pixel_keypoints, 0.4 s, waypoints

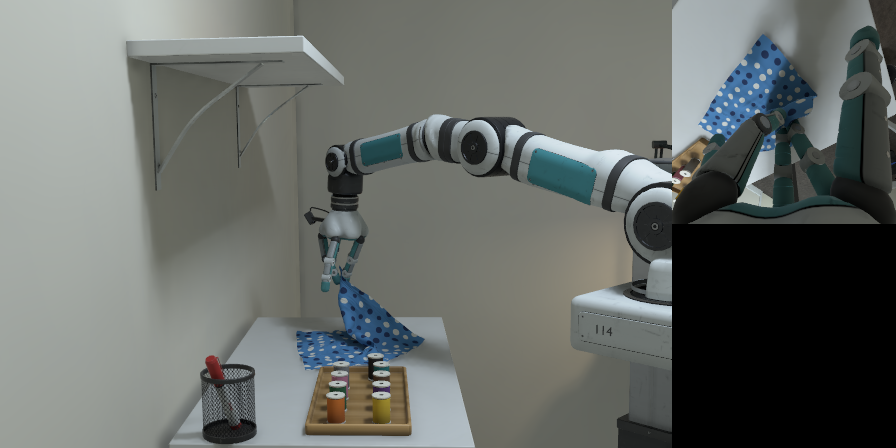R 14 115 1760, -3 98 17, 100 4 -7, 0, tips 0 -9 150, 100 -33 140, 5 4 150, -6 5 151, -89 -29 145. Camera 1410, -2 -99 -12

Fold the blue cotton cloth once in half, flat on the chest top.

R502504500494584502507585502t500520488i500500500m488486491r512486491
